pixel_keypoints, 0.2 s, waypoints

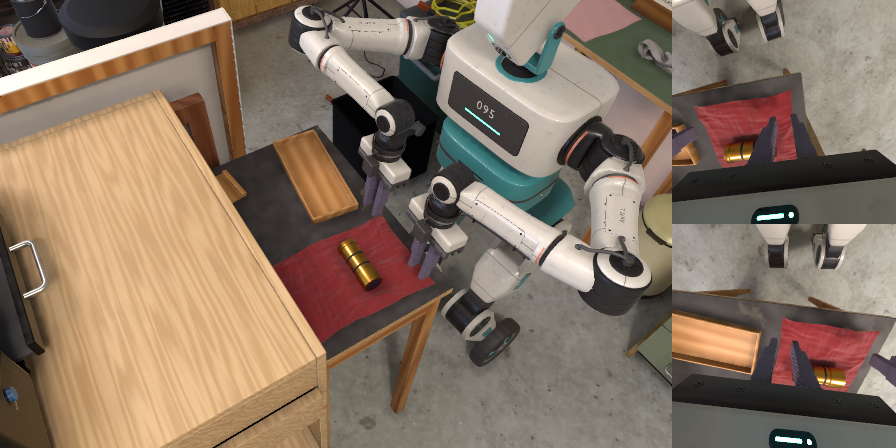R 86 -44 1260, -11 63 76, 50 70 -51, 26. L 179 92 1161, -11 64 76, 50 70 -51, 26. Base. Camera 1064, 1 -59 -81

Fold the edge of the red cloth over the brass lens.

R546420506533462507543483507 L597513507590576508578553508 B500500500
